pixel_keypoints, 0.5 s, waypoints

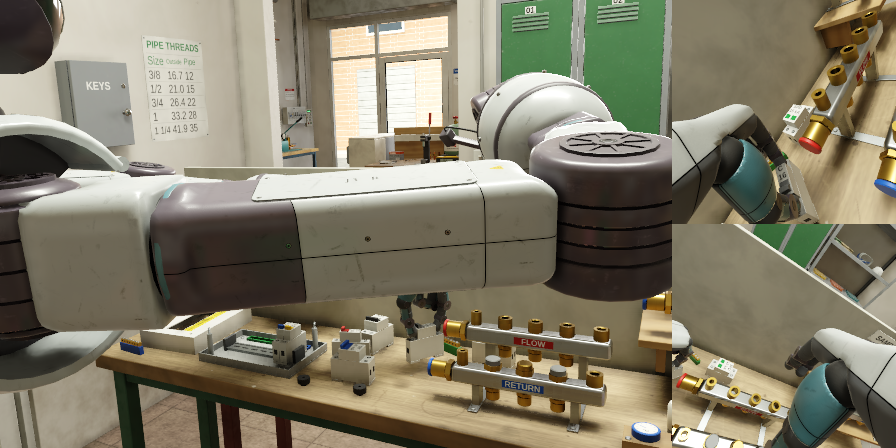R 320 30 1042, 6 98 18, 64 -18 75, 119, tips 21 -14 152, 30 130 154, 6 130 155. L 182 207 1258, 5 98 19, -90 13 -42, 23, tips 21 -27 153, 22 -86 154, 9 -55 79. Base. Camera 1421, -5 -98 -19

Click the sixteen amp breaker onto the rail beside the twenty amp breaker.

R686420499t500500500i500500500m500500500 L519512517517598518528594517t502477495i504523494m500500500
